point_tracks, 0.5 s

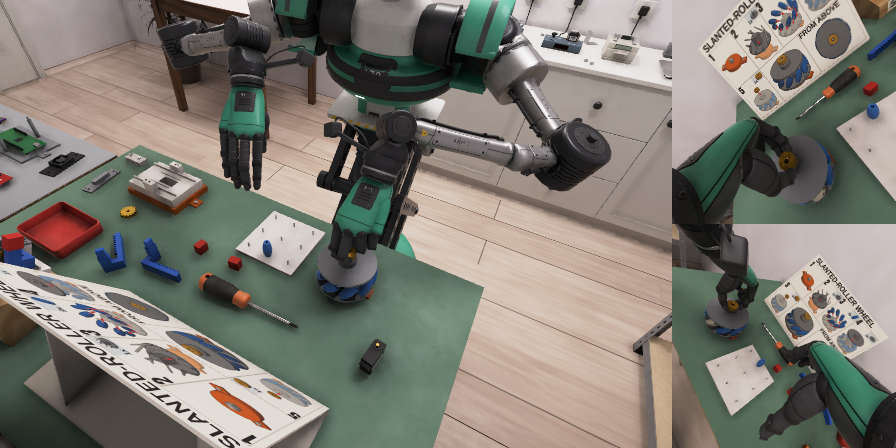R -148 -113 714, -5 72 69, 0 69 -72, 96, tips 15 -12 123, 21 106 124, 4 106 125, -13 107 122, -28 104 102. L 22 45 663, -5 71 70, 46 -60 65, 22, tips 14 -28 124, 24 -65 125, 6 -66 125, -10 -42 56, -22 -41 51. Base. Camera 1408, 4 -72 -69
0: (250.2, 104.2, 0.631)
1: (261.5, 146.8, 0.756)
2: (252.3, 182.3, 0.672)
3: (0.015, -0.012, 0.123)
4: (0.021, 0.106, 0.124)
5: (0.004, 0.106, 0.125)
6: (-0.013, 0.107, 0.122)
7: (-0.028, 0.104, 0.102)
10: (353.2, 196.5, 0.579)
11: (352.9, 240.8, 0.677)
12: (342.3, 256.3, 0.650)
13: (0.014, -0.028, 0.124)
14: (0.024, -0.065, 0.125)
15: (0.006, -0.066, 0.125)
16: (-0.010, -0.042, 0.056)
17: (-0.022, -0.041, 0.051)
base: (0.000, 0.000, 0.000)

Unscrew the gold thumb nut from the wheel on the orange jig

0: (250.3, 104.0, 0.631)
1: (261.5, 146.7, 0.756)
2: (252.3, 182.1, 0.672)
10: (352.5, 195.8, 0.580)
11: (353.6, 239.3, 0.679)
12: (341.3, 257.2, 0.648)
13: (0.014, -0.024, 0.124)
14: (0.024, -0.068, 0.125)
15: (0.007, -0.069, 0.126)
16: (-0.010, -0.041, 0.056)
17: (-0.021, -0.041, 0.052)
